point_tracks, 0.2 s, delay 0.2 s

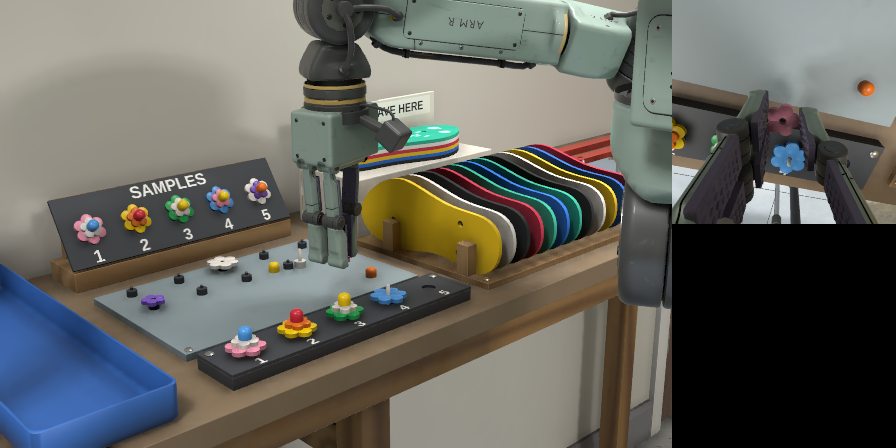R 2 21 939, 2 95 30, 60 -25 76, 22. Base. Camera 357, -3 -96 -29
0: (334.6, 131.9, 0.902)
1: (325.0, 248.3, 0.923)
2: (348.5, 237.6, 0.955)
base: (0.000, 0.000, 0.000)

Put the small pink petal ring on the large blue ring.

0: (376.5, 140.2, 0.881)
1: (369.6, 259.0, 0.901)
2: (386.7, 248.9, 0.930)
